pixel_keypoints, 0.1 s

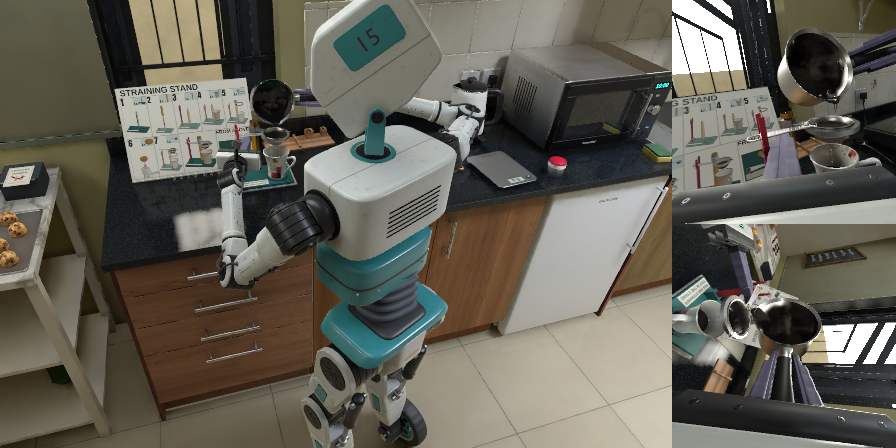R -122 -413 1597, -92 -9 39, -7 -92 -38, 26. L -289 -283 1607, 5 -62 79, 100 5 -2, 0. Base. Camera 1850, 3 -79 -62

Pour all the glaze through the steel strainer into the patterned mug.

R495310501463314496461305502 L404398500417370500408370500 B500500500
